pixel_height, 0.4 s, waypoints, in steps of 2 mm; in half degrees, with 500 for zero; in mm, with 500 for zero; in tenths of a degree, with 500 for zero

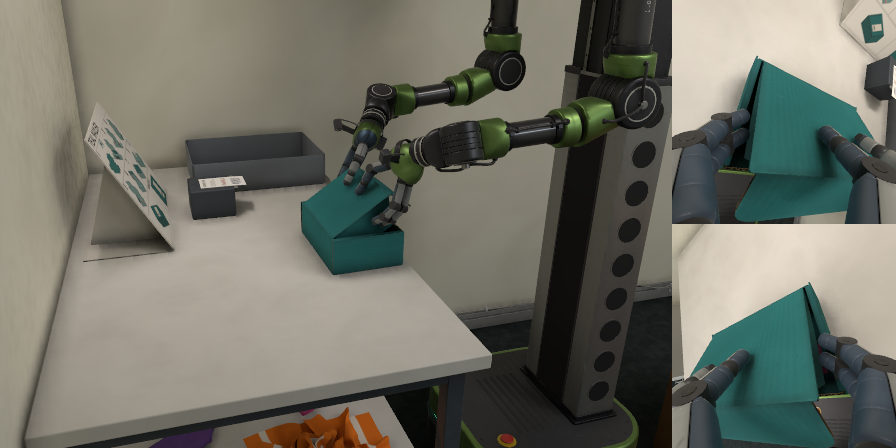R 22 444 1355, -42 80 -43, -11 42 90, 75, tips 0 -47 146, 12 45 146, -12 45 146. L 74 445 1209, -59 80 10, -43 -41 81, 76, tips 0 47 146, 12 -45 147, -12 -46 147. Base. Camera 1375, 0 38 93, 100 0 0

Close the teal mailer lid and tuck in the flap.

R345181465500500500499t500500500i500500500m500498500 L371204464500500500476t500491500i500507500m500507500 B500500500
